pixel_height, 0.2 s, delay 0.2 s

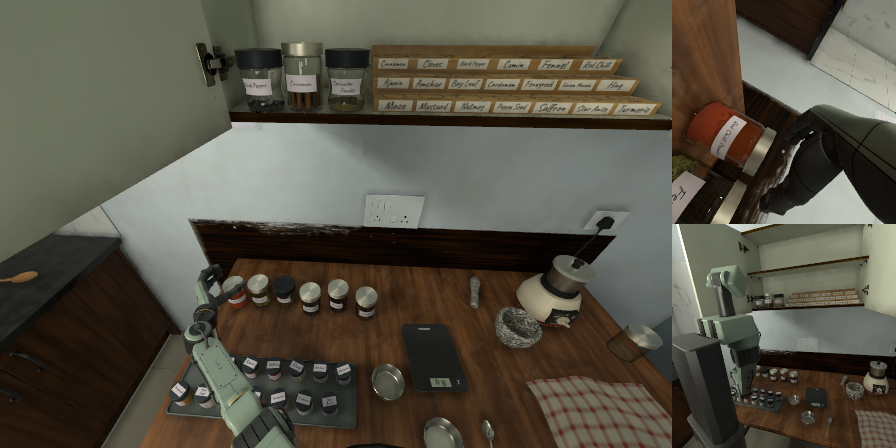R -395 731 599, 42 17 89, -91 0 42, 96, tips 20 -2 149, 27 114 150, 5 114 150, -16 115 145. Base. Head 24 38. Camera 879, 0 62 79, 100 0 0

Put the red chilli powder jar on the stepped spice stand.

R230282129500500500499t500500500m500500500r500500500 B500500500
